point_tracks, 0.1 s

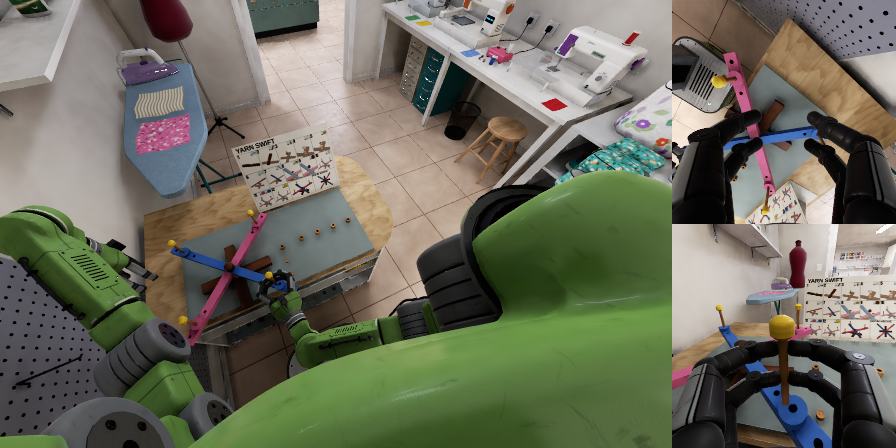R -214 171 731, -57 -66 48, 82 -49 30, 4, tips 18 -11 129, 18 10 129, -18 10 129, -18 -10 130. L -541 142 615, 0 51 86, -87 -42 25, 50, tips 18 33 146, 18 -33 147, -18 -33 147, -18 33 146. Base. Camera 887, 0 -51 -86
0: (286.8, 306.3, 0.673)
1: (266.2, 277.3, 0.728)
2: (273.0, 273.2, 0.735)
3: (0.018, -0.011, 0.129)
4: (0.018, 0.010, 0.129)
5: (-0.018, 0.010, 0.129)
6: (-0.018, -0.010, 0.130)
10: (98.6, 258.3, 0.512)
11: (129.8, 268.8, 0.624)
12: (146.6, 281.0, 0.606)
13: (0.018, 0.033, 0.146)
14: (0.018, -0.033, 0.147)
15: (-0.018, -0.033, 0.147)
16: (-0.018, 0.033, 0.146)
base: (0.000, 0.000, 0.000)

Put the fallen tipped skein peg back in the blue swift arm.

0: (287.0, 306.6, 0.676)
1: (267.0, 277.5, 0.731)
2: (272.6, 274.1, 0.737)
3: (0.018, -0.007, 0.127)
4: (0.018, 0.005, 0.126)
5: (-0.018, 0.003, 0.126)
6: (-0.018, -0.002, 0.126)
10: (98.8, 258.2, 0.512)
11: (130.0, 268.8, 0.623)
12: (146.7, 280.9, 0.606)
